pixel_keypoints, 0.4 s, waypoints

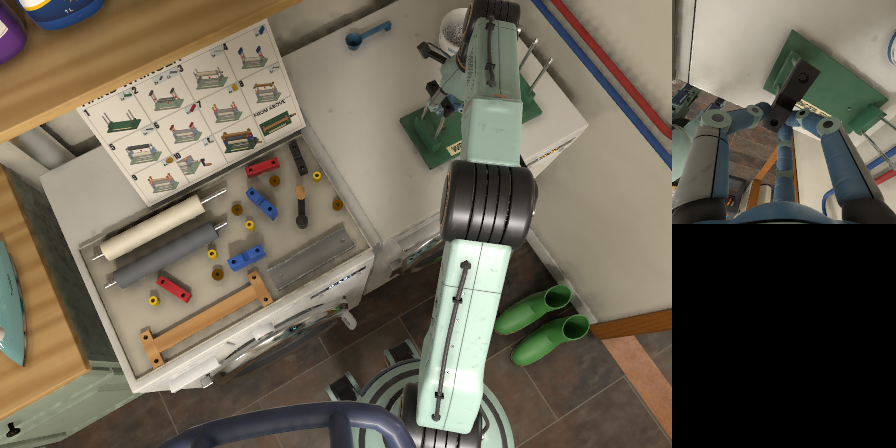R 236 -245 1040, -3 28 96, 88 -44 16, 10, tips 0 -25 146, 5 5 144, -6 5 144. Base. Camera 1125, 0 -29 -96

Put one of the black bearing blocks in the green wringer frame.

R628275507605330506620319507t500525487i474483477m526483477 B500500500
